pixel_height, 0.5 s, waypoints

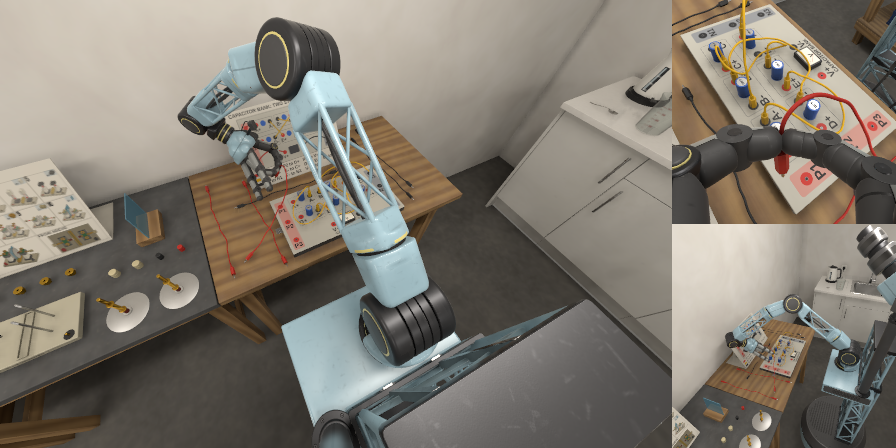R -196 606 640, 78 60 -16, -19 -3 -98, 0, tips 0 -13 158, 30 119 162, 0 7 161, -30 125 156. Base. Camera 789, 0 83 56, 100 0 0

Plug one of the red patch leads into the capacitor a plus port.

R289182102501485468500t500508496i500505495m500488493r500503497 B500500500
